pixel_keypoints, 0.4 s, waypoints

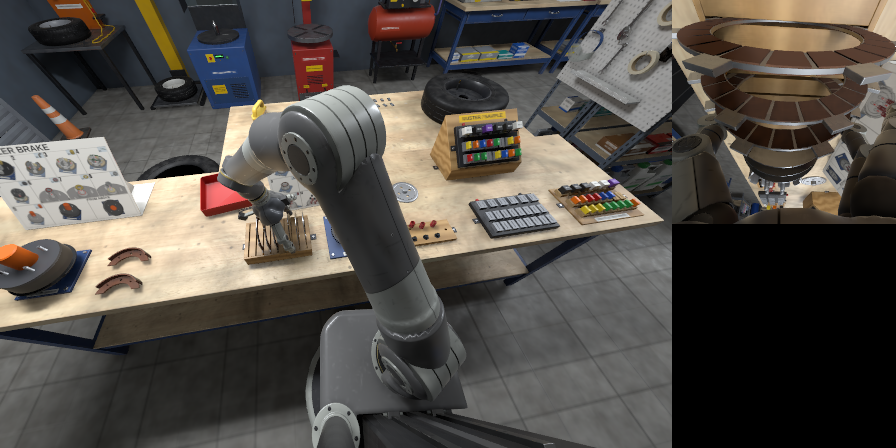R -163 16 807, 30 51 81, -17 -80 57, 134, tips 0 -80 176, 30 125 157, 0 78 178, -30 125 157. Camera 745, 0 -58 -82

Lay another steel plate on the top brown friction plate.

R435477499454528509452484491t500512500i500500500m500487500r500500499
